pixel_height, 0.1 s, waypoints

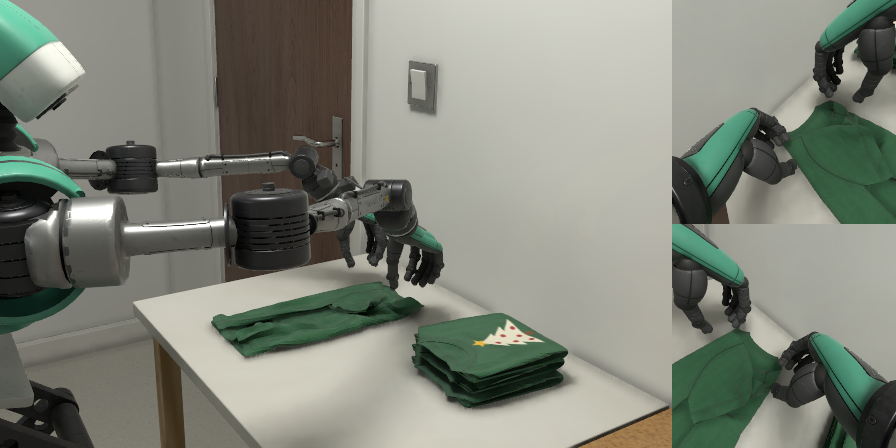R 123 517 1298, -12 98 14, 70 -1 71, 30, tips 15 25 125, 21 69 126, 4 69 125, -13 70 121, -28 72 109. L 55 524 1416, 4 98 -17, -97 0 -22, 30, tips 15 -24 124, 21 -69 125, 4 -69 125, -13 -70 122, -27 -71 109. Base. Camera 593, 0 30 95, 100 -1 0

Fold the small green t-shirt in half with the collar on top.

R402284063499500499501t500500500i500500499m500500500r500500500l500500500 L364265057500500500499t500500500i500500500m500500500r500500500l500500500 B501500500
